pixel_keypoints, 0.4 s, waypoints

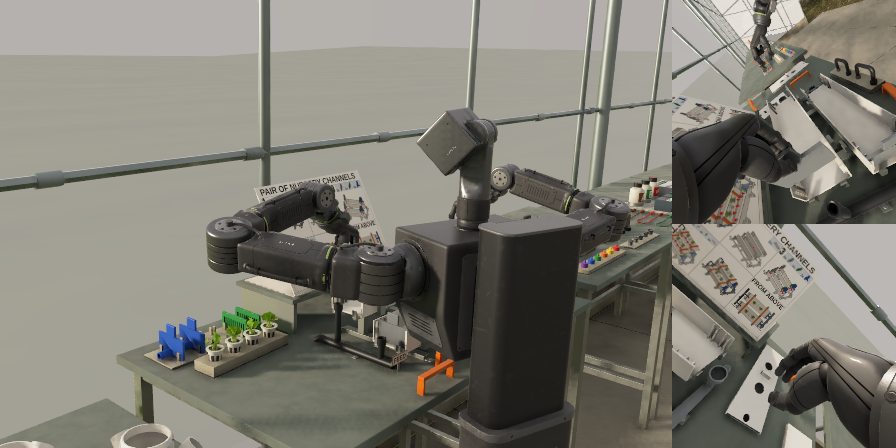R 355 11 2024, -13 94 32, -76 -30 57, 20, tips 12 23 105, 20 56 105, 5 56 105, -8 34 55, -18 33 49. L 33 90 1746, 7 98 20, -60 20 -77, 1, tips 13 -32 105, 21 -45 106, 5 -46 105, -9 -36 47, -18 -35 43. Base. Camera 1545, 2 -97 -24

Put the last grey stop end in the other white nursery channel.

R630444500627506501618502499t500500500i500500500m500500500r500500499l500500500 L508491503511563503514561500t504483494i497511495m499506497r500501500l501501501 B500500500
